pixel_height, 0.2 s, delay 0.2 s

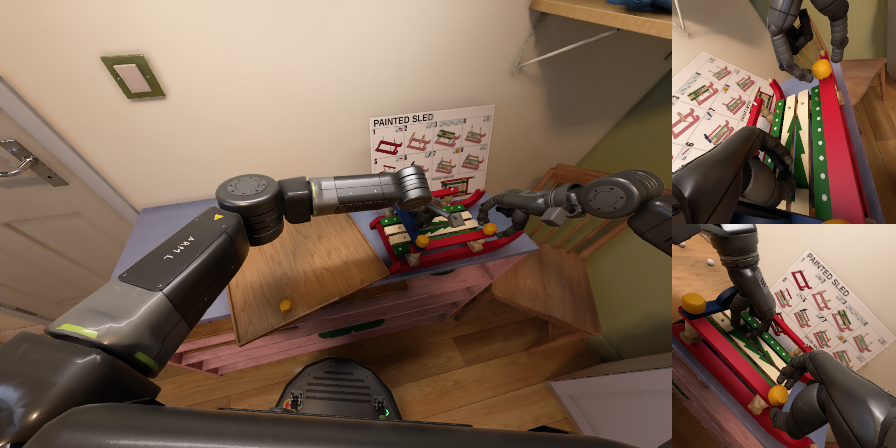R 394 445 352, 0 100 0, -43 0 90, 33, tips 15 23 124, 24 71 125, 6 70 125, -10 41 63, -22 39 56. L 236 501 400, 0 100 0, -74 0 -68, 16, tips 14 -32 124, 24 -62 125, 7 -62 125, -10 -40 66, -21 -39 60. Base. Head 3 49. Camera 580, 0 77 63, 100 0 0

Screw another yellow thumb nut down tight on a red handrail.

R492226134500413500501t500500500i500500500m500500500r500500501l501500502 L416229062500500500509t502509503i500500500m500500500r500500499l500500499 B500500500
